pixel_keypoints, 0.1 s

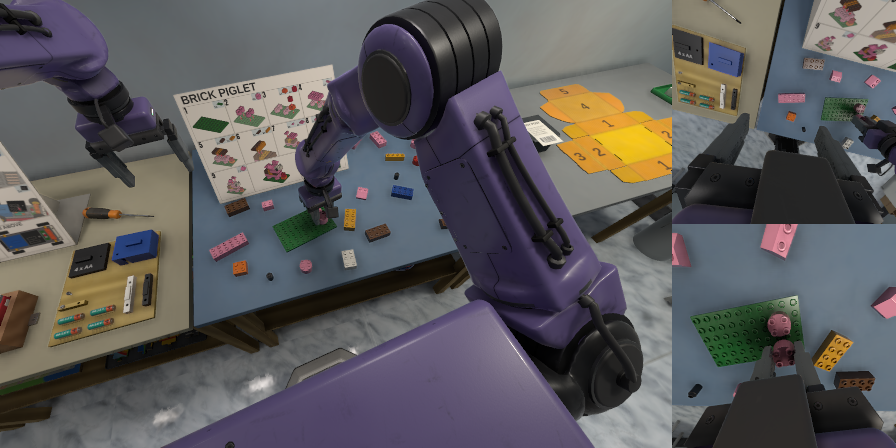R -38 -22 714, 0 54 84, 86 -43 28, 30. L -330 -101 486, 0 54 84, 92 -32 21, 94. Base. Camera 637, 0 -54 -84

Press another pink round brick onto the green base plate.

R483448523479494522491485518 L277332500
